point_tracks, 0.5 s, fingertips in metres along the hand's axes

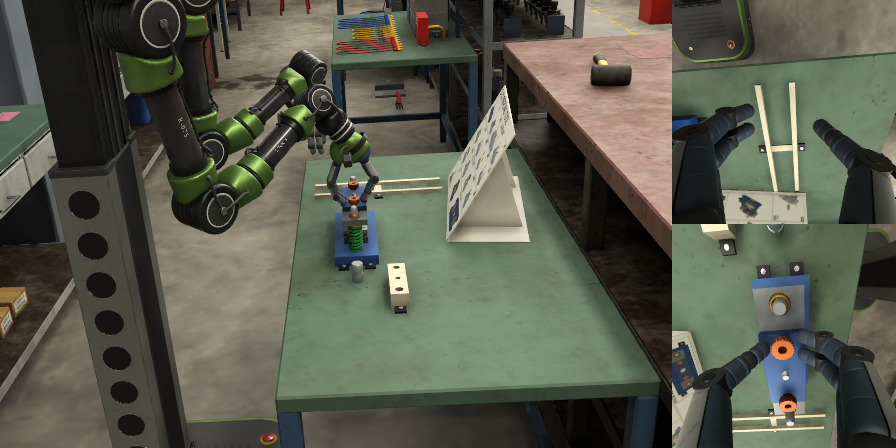R 39 -62 1781, 7 91 41, -100 6 2, 30, tips 0 -24 145, 12 23 147, -12 23 146. L -44 -220 2136, 6 91 41, 18 -41 89, 65, tips 0 42 145, 12 -40 146, -12 -40 146. Base. Camera 822, -6 -91 -41
0: (348.8, 146.0, 1.732)
1: (362.9, 195.2, 1.781)
2: (341.2, 196.6, 1.782)
3 thumb: (0.000, -0.024, 0.145)
4 index: (0.012, 0.023, 0.147)
5 middle: (-0.012, 0.023, 0.146)
10: (315.6, 99.8, 2.086)
11: (321.9, 137.6, 2.173)
12: (315.8, 147.6, 2.098)
13 thumb: (0.000, 0.042, 0.145)
14 index: (0.012, -0.040, 0.146)
15 middle: (-0.012, -0.040, 0.146)
base: (0.000, 0.000, 0.000)

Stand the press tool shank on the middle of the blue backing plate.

0: (347.3, 137.0, 1.683)
1: (363.3, 187.4, 1.733)
2: (337.9, 189.5, 1.733)
3 thumb: (0.000, -0.027, 0.145)
4 index: (0.012, 0.027, 0.147)
5 middle: (-0.012, 0.027, 0.146)
10: (315.7, 99.8, 2.087)
11: (321.9, 137.6, 2.174)
12: (315.8, 147.7, 2.098)
14 index: (0.012, -0.041, 0.146)
15 middle: (-0.012, -0.041, 0.146)
